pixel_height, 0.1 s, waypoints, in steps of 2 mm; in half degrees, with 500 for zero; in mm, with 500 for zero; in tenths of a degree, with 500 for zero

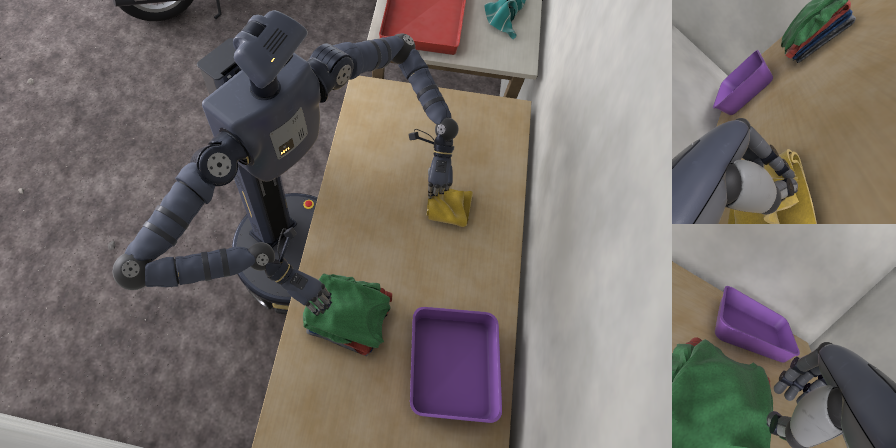R -78 1410 478, 27 95 -15, 83 -31 -46, 20, tips 15 29 124, 21 65 126, 4 65 125, -13 64 121, -27 66 109. L 281 1548 890, -4 98 -19, 15 20 97, 0, tips 15 -40 124, 16 -53 126, 6 -45 63, -10 -43 56, -22 -42 51. Base. Camera 2382, -2 89 45, 100 2 0

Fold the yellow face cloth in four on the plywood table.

R319298486500499500501t500499500i500500500m500500500r500500500l499500501 L430193415500501500500t505466482i508537479m500500500r500500500l501501500 B500500500
